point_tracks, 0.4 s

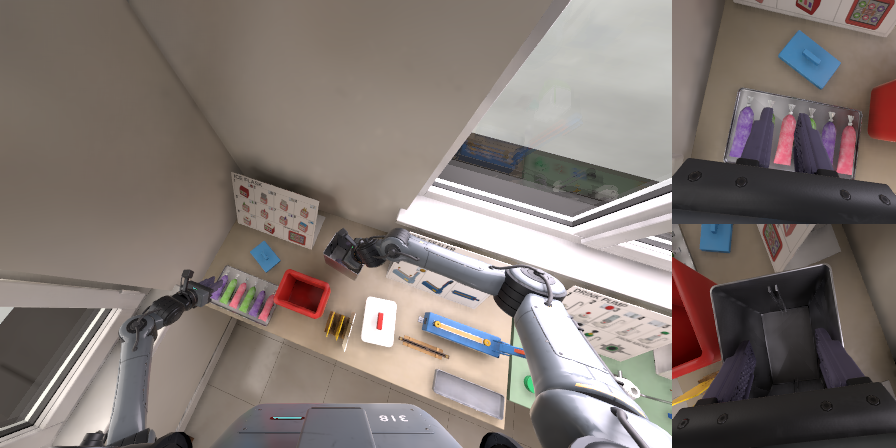R 34 110 842, -35 13 93, 53 -79 31, 67. L -469 227 872, 18 -15 97, 94 32 -13, 26. Base. Head 0 69. Camera 1103, 0 -36 -93
0: (358.3, 252.0, 0.731)
1: (338.0, 261.9, 0.829)
2: (349.8, 242.7, 0.856)
10: (189.6, 295.7, 0.755)
11: (219.8, 283.3, 0.869)
12: (209.5, 279.2, 0.875)
base: (0.000, 0.000, 0.000)
head: (0.001, 1.199)

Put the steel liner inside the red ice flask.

0: (348.6, 254.3, 0.643)
1: (324.9, 269.6, 0.735)
2: (341.4, 240.4, 0.771)
10: (189.6, 295.7, 0.755)
11: (219.7, 283.2, 0.869)
12: (209.4, 279.1, 0.875)
